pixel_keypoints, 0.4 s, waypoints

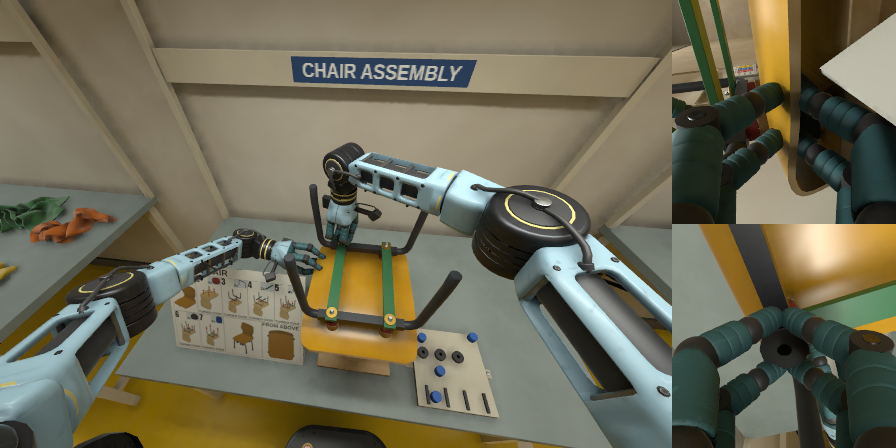R 17 37 604, 0 72 69, -43 63 -65, 0, tips 19 -8 129, 19 6 129, -19 9 129, -19 -5 128. L -48 111 637, 97 26 -2, -15 62 77, 1, tips 19 10 130, 19 -7 130, -19 -7 131, -19 11 130. Base. Camera 1502, 0 -72 -70

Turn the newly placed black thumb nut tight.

R506466497508515494502520500t499504499i500494498m500491497r500504499 L442540498482558495483555505t499474483i501532479m500534476r501459463 B500500500
